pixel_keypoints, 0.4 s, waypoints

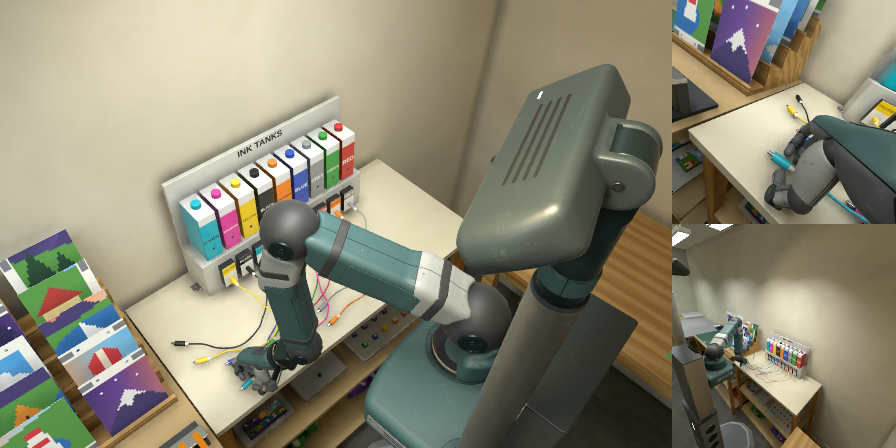R -204 378 1282, -19 82 53, -80 -45 41, 13, tips 18 27 106, 17 67 108, 7 44 74. Base. Camera 1197, 1 -68 -74

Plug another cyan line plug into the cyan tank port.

R417687502416744503409735501t500504501i500496501m500500500 B500500500
